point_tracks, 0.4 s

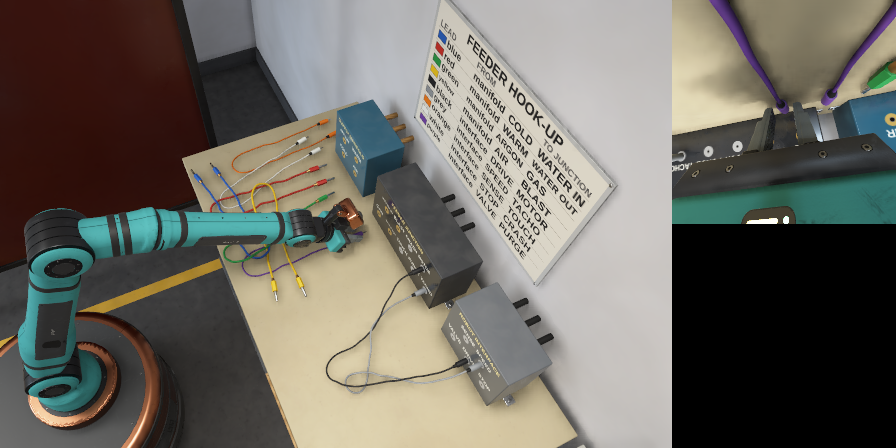R 55 28 1554, 68 8 73, -42 -78 47, 26. Camera 1352, 3 -53 -85
0: (325.2, 229.8, 1.466)
1: (357.6, 239.0, 1.543)
2: (350.7, 226.5, 1.564)

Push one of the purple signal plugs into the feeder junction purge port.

0: (325.0, 230.7, 1.470)
1: (357.4, 239.8, 1.546)
2: (350.5, 227.3, 1.568)
